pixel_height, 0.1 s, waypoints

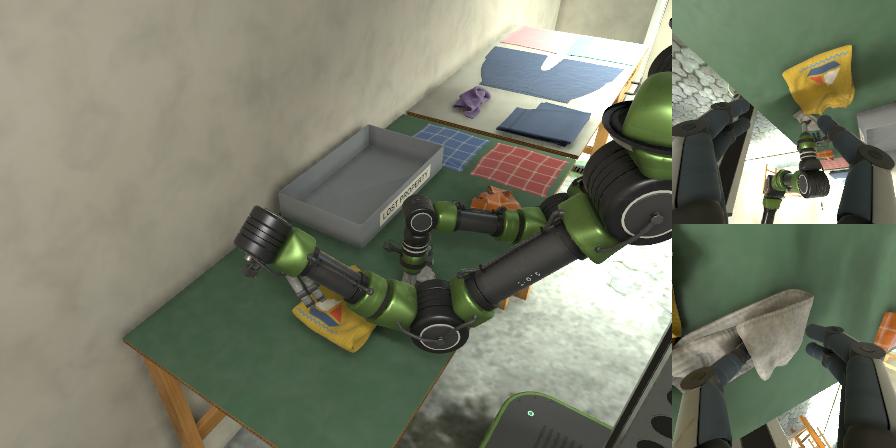R 183 966 1004, 22 85 47, 37 -52 77, 52, tips 0 -37 145, 12 32 146, -12 32 147. L -87 739 740, 34 93 13, -33 -1 94, 75, tips 0 46 145, 12 -46 147, -12 -45 146. Base. Camera 1004, -3 62 78, 100 4 0

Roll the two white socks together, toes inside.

R420267038490500504502t500498502i500501500m500501500 L307282266500500499501t500500500i500500500m500500500 B500500500
